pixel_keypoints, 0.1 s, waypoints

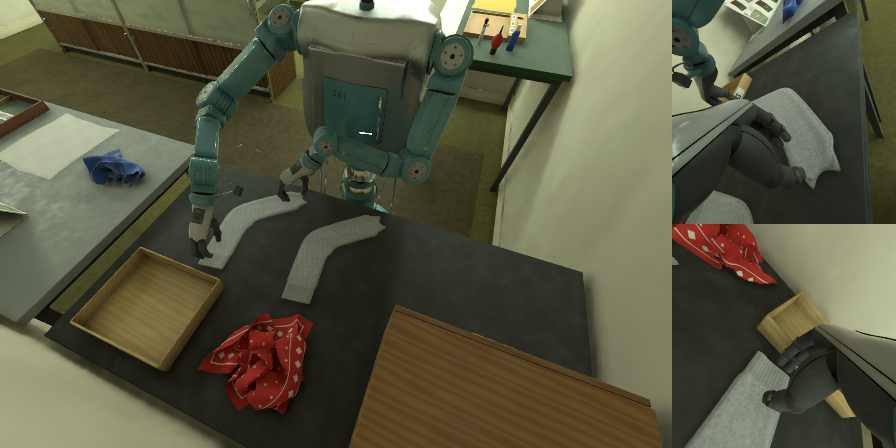R -357 64 869, 0 61 79, -27 76 -59, 40, tips 15 19 125, 21 74 125, 4 75 125. L -135 -99 988, -1 61 79, 94 -26 21, 40, tips 15 -19 124, 21 -74 125, 4 -74 125. Base. Camera 781, 0 -60 -80

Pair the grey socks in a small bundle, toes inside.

R362493499383517503370546497t500500500i500500500m500500500 L450411508462449506447454509t500500500i500500500m500500500 B500500500
